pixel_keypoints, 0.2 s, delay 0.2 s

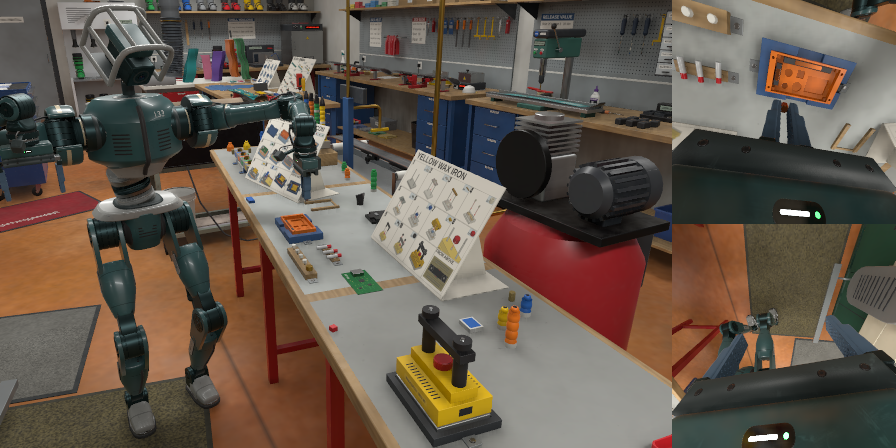R -753 -81 1326, 1 93 36, -83 21 -52, 110. L -91 -90 1610, 1 93 37, -34 -35 88, 10. Base. Camera 622, -1 -93 -36

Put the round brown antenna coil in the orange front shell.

R191380500 L469432517469486514471489519 B500500500
